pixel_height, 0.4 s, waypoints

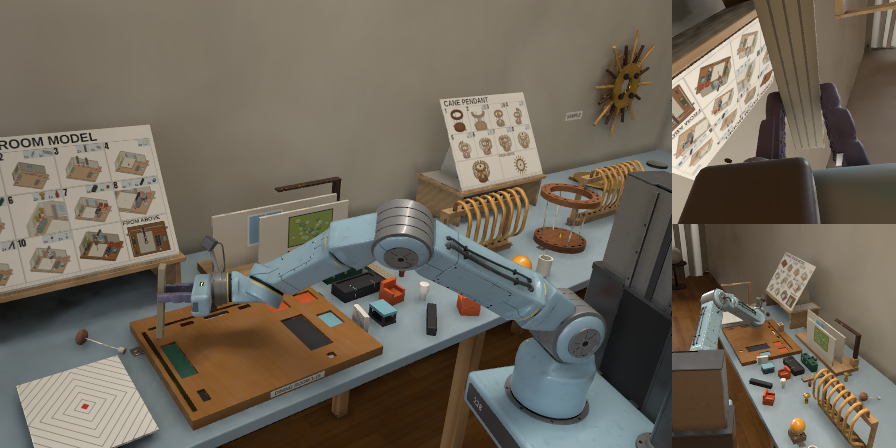R -291 584 960, -99 3 -14, 14 -8 -99, 26. Base. Camera 702, 3 40 92, 100 -7 0

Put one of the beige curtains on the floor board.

R194295114490463458474 B500500501
